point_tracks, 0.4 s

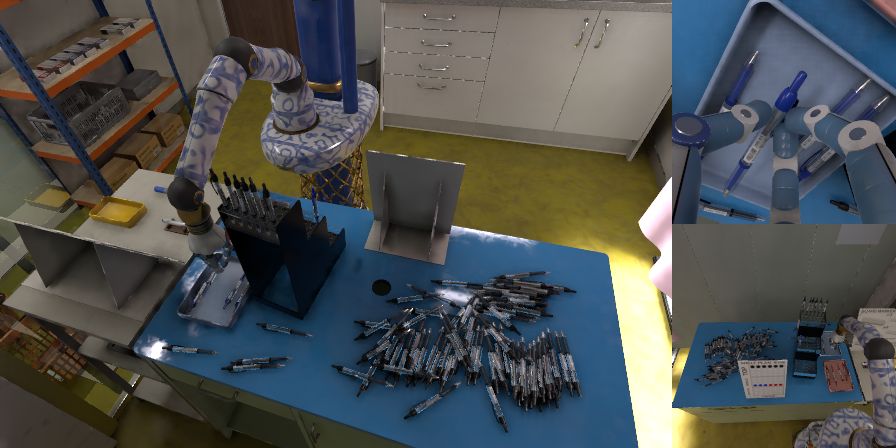R -304 108 1019, 7 68 73, 96 14 -22, 7, tips 0 -18 147, 7 5 147, -6 5 147. Base. Camera 858, -7 -68 -73
0: (204.1, 233.7, 0.932)
1: (213.8, 263.4, 1.022)
2: (223.1, 265.1, 1.016)
3: (0.000, -0.018, 0.147)
4: (0.007, 0.005, 0.147)
5: (-0.006, 0.005, 0.147)
base: (0.000, 0.000, 0.000)

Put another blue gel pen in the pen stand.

0: (204.1, 226.4, 0.921)
1: (215.9, 257.9, 1.009)
2: (222.8, 259.1, 1.004)
3: (0.000, -0.012, 0.144)
4: (0.001, 0.000, 0.142)
5: (0.001, -0.001, 0.143)
